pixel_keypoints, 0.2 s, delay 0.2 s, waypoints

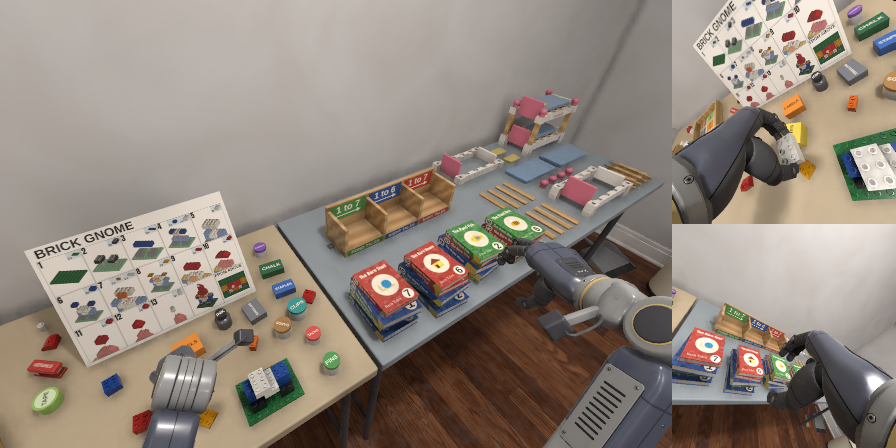R 315 98 573, -6 40 92, -13 -91 39, 59, tips 15 10 124, 24 83 125, 7 84 125, -10 40 66, -21 39 60. L -269 311 636, 0 76 65, 71 46 -54, 42, tips 15 -17 124, 23 -74 125, 6 -74 125, -10 -42 56, -22 -41 51. Base. Camera 760, 0 -76 -65

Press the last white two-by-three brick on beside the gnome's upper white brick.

R724551499686617498668548501t500499500i500500500m500501500r500501500l500500500 L371677505392739508382710500t501482497i499509499m500509498r500500500l501501501 B500500500
